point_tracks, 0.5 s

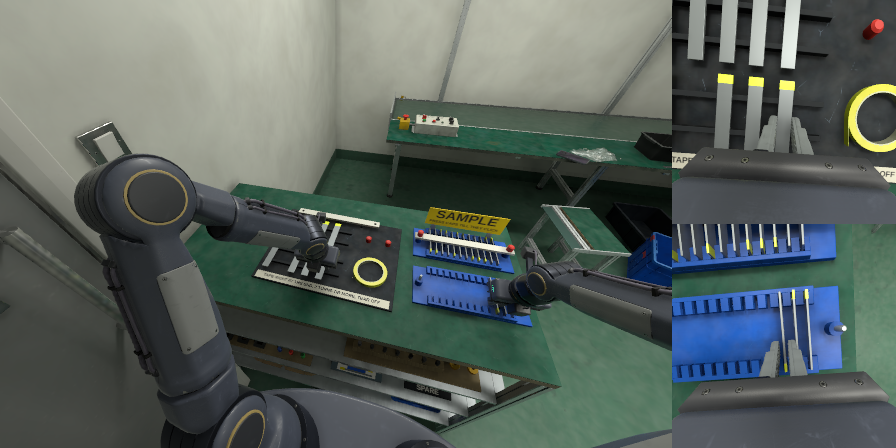R 426 206 656, 8 45 89, 97 16 -16, 12. L -41 123 744, 9 44 89, 96 19 -19, 19. Base. Camera 635, 0 -72 -70
0: (522.5, 291.4, 0.549)
1: (489.0, 299.2, 0.659)
2: (501.9, 301.7, 0.654)
10: (315.1, 250.1, 0.637)
11: (327.8, 265.1, 0.741)
12: (315.4, 262.3, 0.748)
base: (0.000, 0.000, 0.000)

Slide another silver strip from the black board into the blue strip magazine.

0: (524.6, 289.0, 0.543)
1: (491.1, 297.5, 0.652)
2: (502.9, 299.8, 0.647)
10: (314.9, 245.7, 0.625)
11: (324.7, 260.9, 0.730)
12: (318.3, 259.5, 0.734)
